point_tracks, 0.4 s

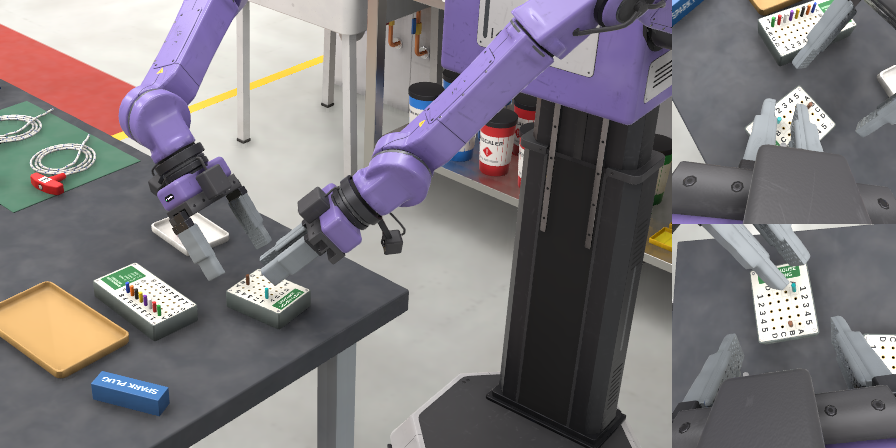R -131 39 1485, 51 86 7, -58 41 -70, 87. L -80 55 1438, -77 58 26, -10 -51 86, 18. Camera 1702, 1 -86 -51
0: (188.7, 174.5, 1.476)
1: (261.3, 235.5, 1.523)
2: (209.2, 269.9, 1.447)
10: (345.2, 210.7, 1.407)
11: (272.3, 257.7, 1.454)
12: (273.8, 273.6, 1.422)

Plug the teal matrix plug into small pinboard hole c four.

0: (192.0, 184.6, 1.478)
1: (264.4, 245.3, 1.524)
2: (212.5, 280.2, 1.449)
10: (339.8, 216.0, 1.409)
11: (267.3, 262.8, 1.456)
12: (268.7, 278.8, 1.424)
